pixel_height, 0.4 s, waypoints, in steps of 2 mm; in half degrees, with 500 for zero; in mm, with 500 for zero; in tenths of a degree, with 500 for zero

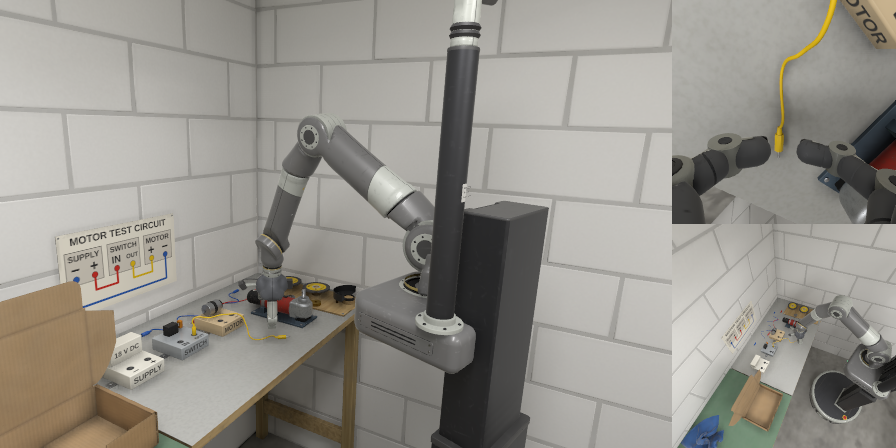R -192 629 1334, -4 98 17, -18 -17 97, 22, tips 0 -24 157, 30 125 157, 0 21 160, -30 122 159. Base. Camera 1561, 1 22 98, 100 -3 0

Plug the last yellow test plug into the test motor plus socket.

R277322458491488485501t500500500i500500500m500500500r500503497
